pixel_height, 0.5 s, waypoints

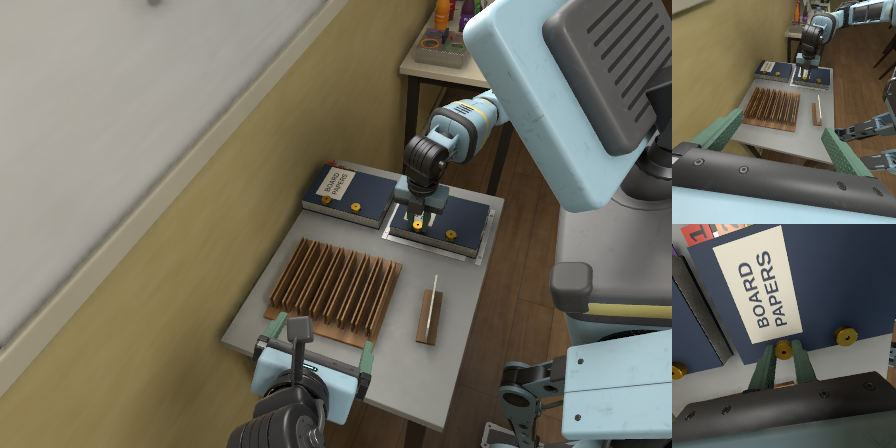R 143 849 736, -1 100 -1, 91 0 -42, 23. L -52 567 299, 14 54 83, 94 20 -29, 110. Base. Camera 900, -5 75 66, 100 6 0

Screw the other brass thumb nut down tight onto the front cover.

R417223052500516500515 L322336333500500500500 B500500500
